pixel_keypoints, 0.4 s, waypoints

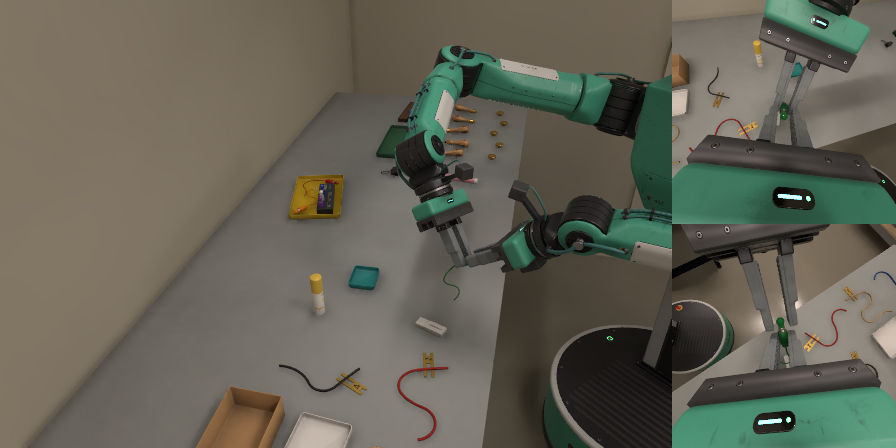R 232 64 1043, 37 93 -6, -72 25 -65, 13. L 253 59 1017, -59 27 76, 66 -38 65, 19. Camera 832, -7 -83 -55

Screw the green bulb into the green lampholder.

R600460500628548496622553504 L697522500643543496636553504
